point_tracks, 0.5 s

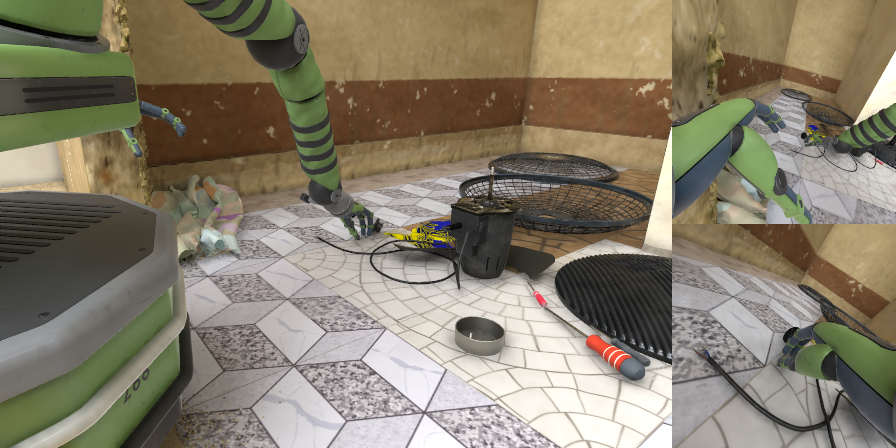R 47 55 1219, 11 85 52, 55 -49 68, 18, tips 25 76 137, 23 108 144, 6 111 143. L -391 -185 991, 75 65 6, -39 52 -76, 118, tips 15 27 141, 23 -110 144, 6 -110 144. Camera 452, 0 -95 -33
0: (348.1, 204.8, 1.157)
1: (348.5, 246.7, 1.206)
2: (355.9, 239.4, 1.232)
3: (0.025, 0.076, 0.137)
4: (0.023, 0.108, 0.144)
5: (0.006, 0.111, 0.143)
10: (116.3, 103.1, 0.984)
11: (136.1, 151.7, 0.939)
12: (179.0, 128.4, 1.044)
13: (0.015, 0.027, 0.141)
14: (0.023, -0.110, 0.144)
15: (0.006, -0.110, 0.144)

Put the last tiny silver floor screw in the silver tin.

0: (354.4, 192.4, 1.165)
1: (350.1, 235.7, 1.206)
2: (358.6, 230.4, 1.232)
3: (0.025, 0.075, 0.138)
5: (0.006, 0.110, 0.143)
